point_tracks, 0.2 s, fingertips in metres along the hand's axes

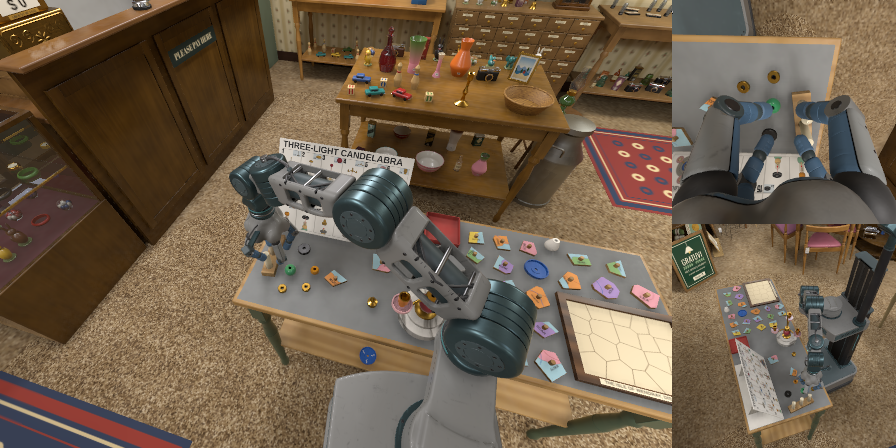R -170 73 800, 1 65 76, -51 -65 56, 49, tips 0 -34 158, 34 0 157, 0 34 157, -34 0 158. Base. Head 8 50. Camera 789, 0 -64 -77
0: (265.1, 221.2, 0.709)
1: (278.6, 258.5, 0.781)
2: (268.8, 241.0, 0.820)
3 thumb: (0.000, -0.034, 0.158)
4 index: (0.034, 0.000, 0.157)
5 middle: (0.000, 0.034, 0.157)
6 ring: (-0.034, 0.000, 0.158)
base: (0.000, 0.000, 0.000)
head: (0.141, 0.873)

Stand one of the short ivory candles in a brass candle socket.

0: (256.3, 219.9, 0.723)
1: (271.1, 256.0, 0.797)
2: (259.8, 239.5, 0.834)
3 thumb: (0.000, -0.035, 0.157)
5 middle: (0.000, 0.035, 0.157)
6 ring: (-0.035, 0.000, 0.158)
head: (0.139, 0.873)
